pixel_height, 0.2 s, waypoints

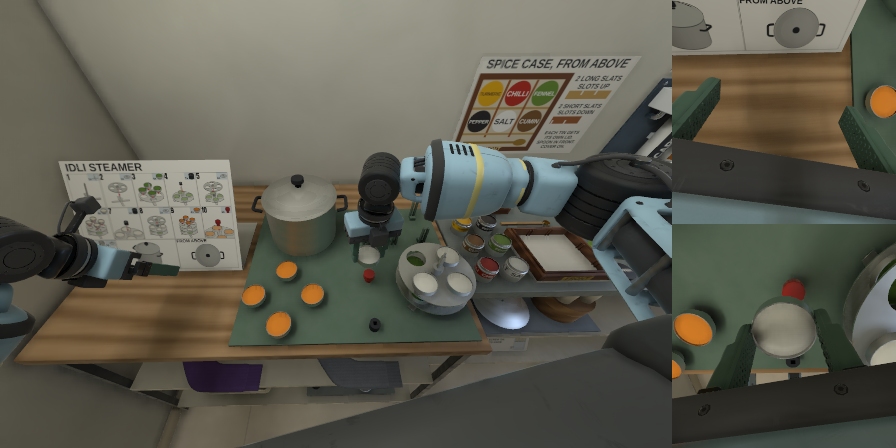R 75 444 347, -1 100 0, 98 1 22, 54. L -391 410 291, 12 86 49, 97 0 -23, 110. Base. Head -12 45. Camera 573, 0 71 71, 100 0 0

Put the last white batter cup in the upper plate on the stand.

R402244133500512500490 L146264163500501500500 B499500500 E500496
